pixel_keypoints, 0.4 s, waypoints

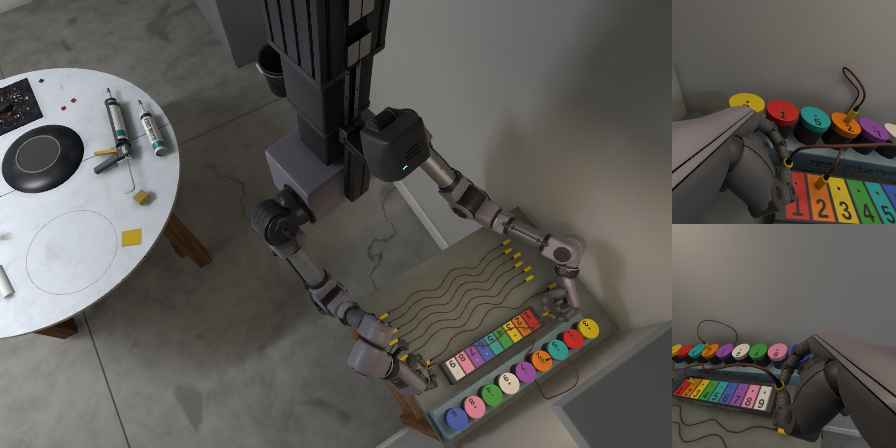R 246 383 1096, 60 -10 80, 45 86 -23, 0, tips 15 36 109, 22 56 110, 5 45 62, -12 44 55, -28 40 50. L 651 279 1261, -56 70 44, -71 -68 17, 0, tips 16 -35 109, 22 -56 110, 5 -45 62, -12 -44 55, -28 -41 50. Base. Camera 1367, -1 -38 -92

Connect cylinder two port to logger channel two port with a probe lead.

R570739500589708499591714501t502508496i499492495m500500500r500500500l500500500 L738600501705635500708638501t502491496i499508496m500500500r500500500l500500500 B500500500
